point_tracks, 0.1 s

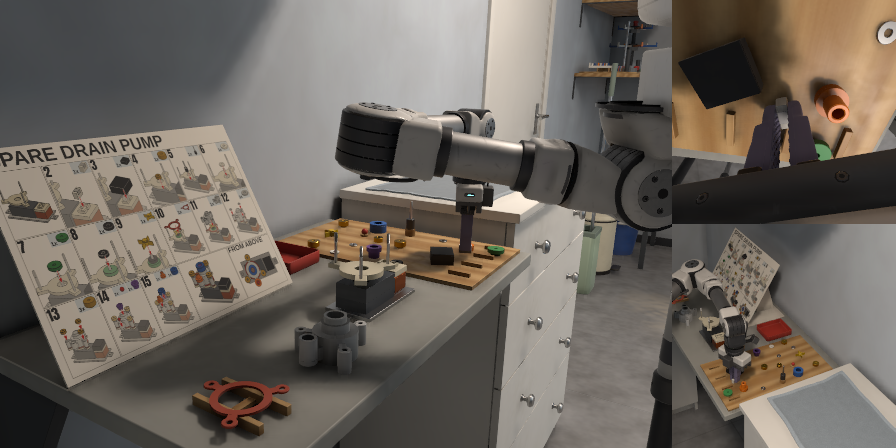R 251 37 1150, -1 97 25, 20 -25 95, 9. Base. Camera 363, 1 -97 -26
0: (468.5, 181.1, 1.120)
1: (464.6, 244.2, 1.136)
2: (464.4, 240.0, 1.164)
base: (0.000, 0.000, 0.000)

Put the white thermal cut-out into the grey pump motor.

0: (468.1, 165.6, 1.109)
1: (464.1, 228.9, 1.130)
2: (464.0, 226.2, 1.149)
